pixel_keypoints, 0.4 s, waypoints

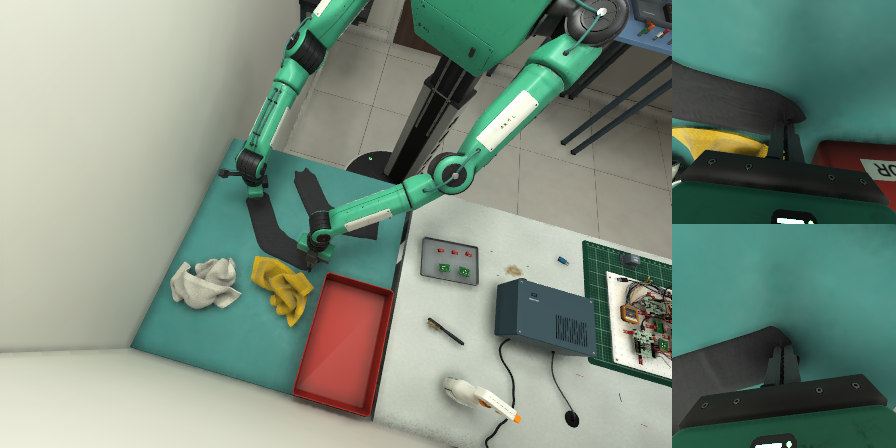R -289 -103 1096, -16 38 91, -20 -92 34, 2. L -84 135 1022, -21 61 77, 92 39 -6, 3. Base. Camera 1020, 10 -36 -93

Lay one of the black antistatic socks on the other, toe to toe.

R417426486420455489420450486 L482525487481558488471552489 B500500500
